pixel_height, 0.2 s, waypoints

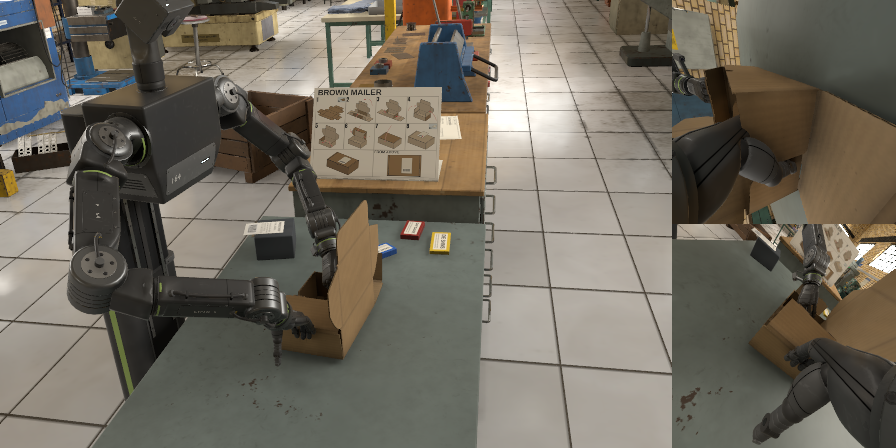R -151 824 1145, 0 100 0, 39 0 92, 81, tips 13 -11 103, 18 89 104, 3 89 105, -11 90 102, -24 88 86. L -22 876 1423, 65 73 -23, 43 -10 90, 0, tips 13 -32 104, 18 -42 105, 2 -40 104, -11 -38 101, -23 -40 92. Base. Camera 900, -3 43 90, 100 6 0

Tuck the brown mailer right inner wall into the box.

R295326098500502501500t500500500i500500500m500504500r500500500l500500500 L349296020500502498500t499469482i497522488m502509494r500501499 B500500500
